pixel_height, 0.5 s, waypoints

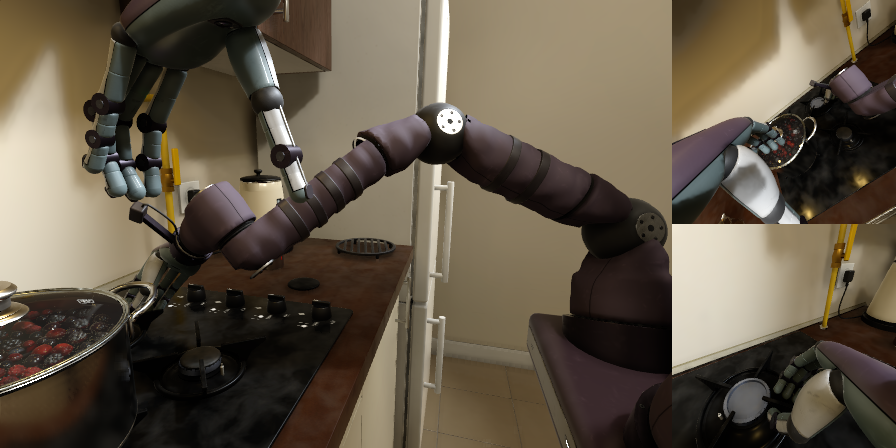R -339 271 583, -54 81 -22, -38 0 92, 20, tips 15 25 140, 21 59 141, 4 59 140, -12 60 136, -27 63 121. L -89 32 288, 0 100 0, 95 0 -30, 114, tips 15 24 137, 21 -109 141, 4 -109 141, -13 -110 136, -28 -111 118. Camera 314, 0 21 98, 100 0 0

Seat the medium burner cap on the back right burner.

R130318029500500500499t500500500i500500500m500500500r500500500l500500500 L217183283500500500500
